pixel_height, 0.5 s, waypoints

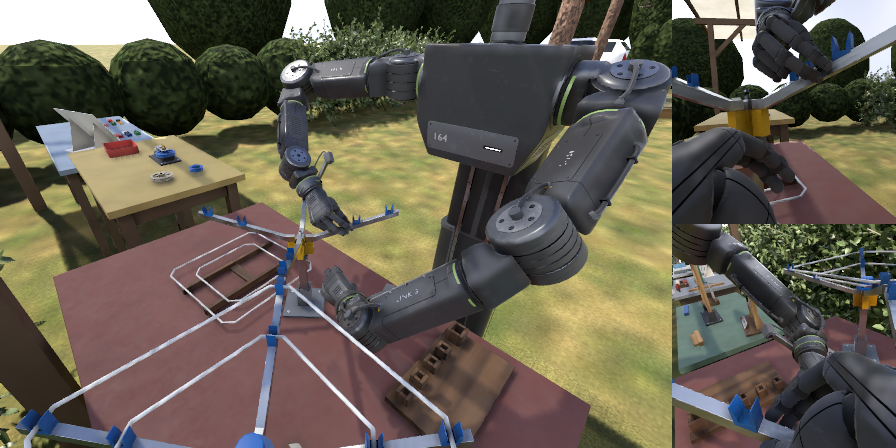R 30 384 624, 73 68 -2, -8 5 -100, 12, tips 12 25 105, 20 48 106, 5 50 105, -9 36 48, -18 35 43. L 28 494 551, 21 65 73, 72 40 -56, 40, tips 12 -13 105, 20 -66 105, 5 -65 105, -9 -34 55, -18 -33 50. Base. Camera 641, 0 52 86, 100 -1 0

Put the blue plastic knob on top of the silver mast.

R346226258500500500536t501483500i500520499m500519500r500497504l501498503 L345281147500500500499t501500500i499499500r500500500l500500499 B500500500
